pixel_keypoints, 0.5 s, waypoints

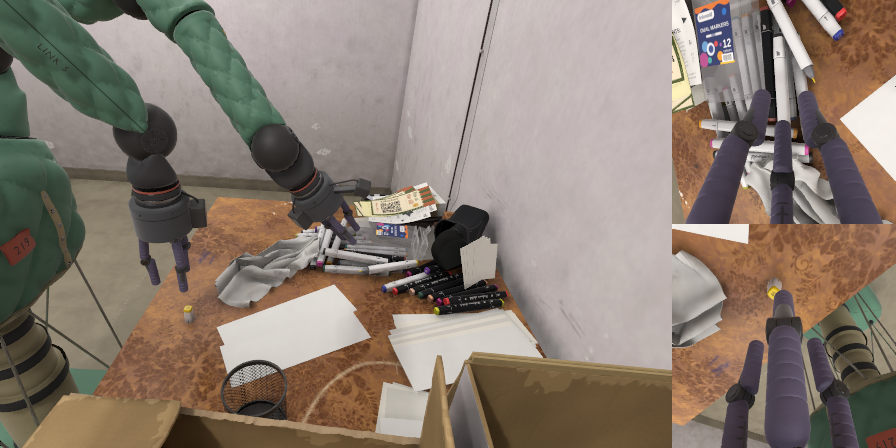R -269 86 629, -7 85 52, -26 49 -84, 46. L 26 19 768, 51 59 63, 21 62 -76, 26. Camera 1274, 6 -85 -52

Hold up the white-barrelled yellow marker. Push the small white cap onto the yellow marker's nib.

R334501540355573531333606541 L481482506516546501518519494
